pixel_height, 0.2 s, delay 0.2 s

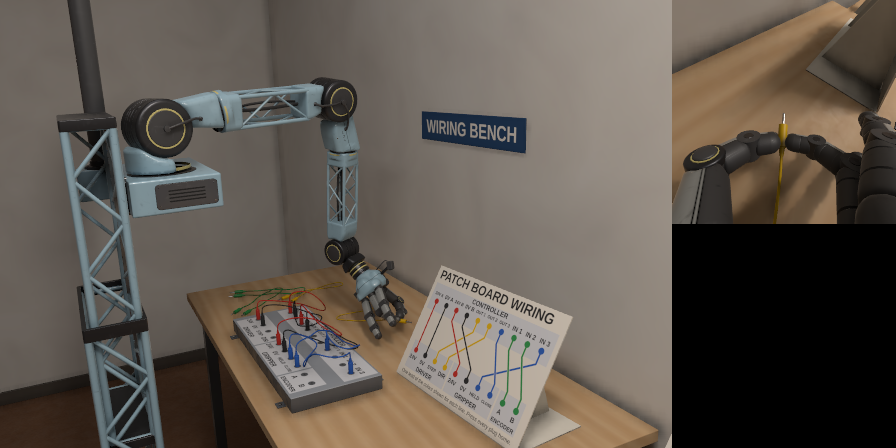R 152 717 1672, 58 68 -45, -49 -15 -86, 5, tips 0 -17 158, 30 104 172, 0 11 160, -30 105 171. Base. Camera 765, -1 24 97, 100 5 0

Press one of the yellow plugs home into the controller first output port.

R399318052500501500495t500505497i500495502m500491495r500490505 B500500500
